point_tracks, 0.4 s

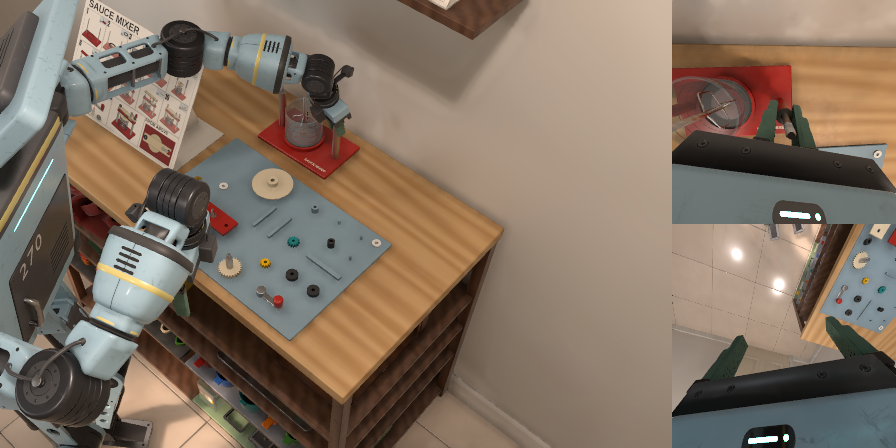R -238 92 1273, -5 63 77, 15 -76 63, 110. L 3 -241 1926, 21 48 85, 59 63 -50, 19. Base. Camera 1450, 5 -63 -77
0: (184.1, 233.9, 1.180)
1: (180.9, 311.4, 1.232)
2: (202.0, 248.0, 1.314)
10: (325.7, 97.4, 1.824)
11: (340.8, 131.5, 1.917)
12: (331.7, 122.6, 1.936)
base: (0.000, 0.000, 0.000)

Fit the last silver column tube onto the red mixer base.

0: (184.2, 233.9, 1.180)
1: (181.0, 311.4, 1.232)
2: (202.0, 248.1, 1.314)
10: (325.7, 97.5, 1.824)
11: (342.8, 133.4, 1.912)
12: (329.7, 120.7, 1.940)
